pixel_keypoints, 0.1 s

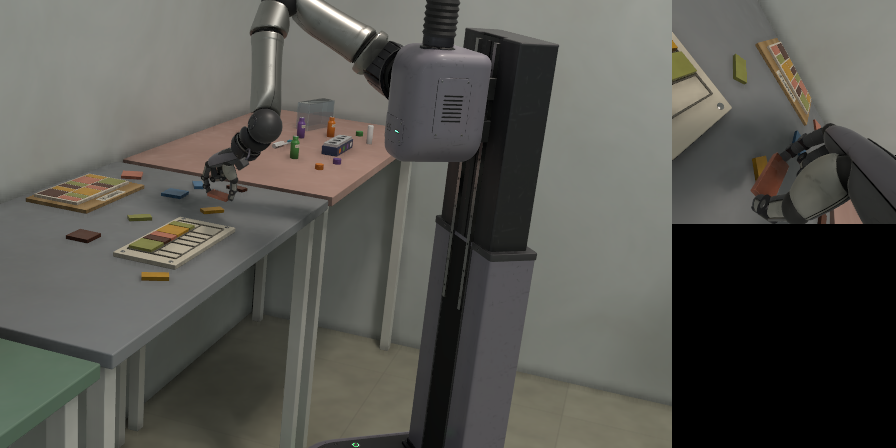R -249 -68 1960, -8 87 49, -89 -28 35, 28, tips 12 12 105, 12 68 105, 5 38 53, -8 36 47. Base. Camera 605, 9 -95 -30

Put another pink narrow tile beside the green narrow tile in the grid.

R385376500390454502377448499t501514498i501487498m500500500r500500500 B541517544
